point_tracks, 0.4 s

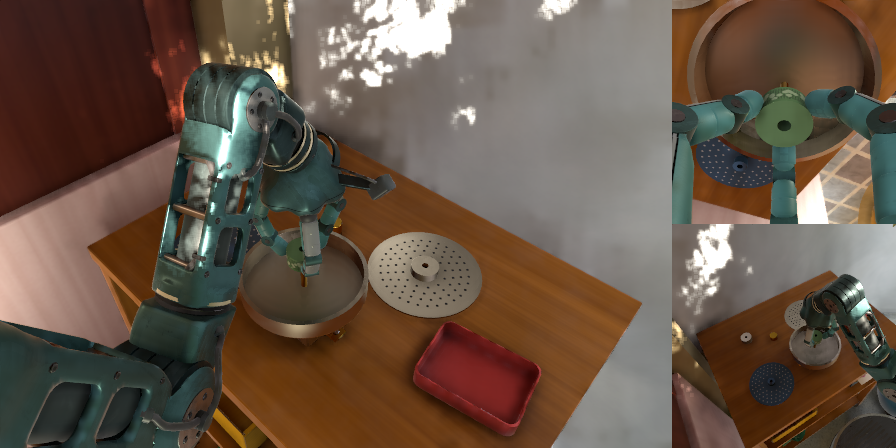R -40 31 644, -1 73 68, -71 48 -51, 36, tips 0 -25 152, 22 13 152, -23 14 153. Camera 583, 0 -73 -68
0: (298.5, 171.1, 0.562)
1: (319.0, 237.3, 0.658)
2: (285.5, 259.9, 0.629)
3: (0.000, -0.025, 0.152)
4: (0.022, 0.013, 0.152)
5: (-0.023, 0.014, 0.153)

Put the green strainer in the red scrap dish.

0: (328.2, 165.2, 0.536)
1: (341.7, 239.3, 0.627)
2: (314.3, 254.0, 0.609)
3: (0.000, -0.015, 0.149)
4: (0.010, 0.006, 0.147)
5: (-0.011, 0.006, 0.147)
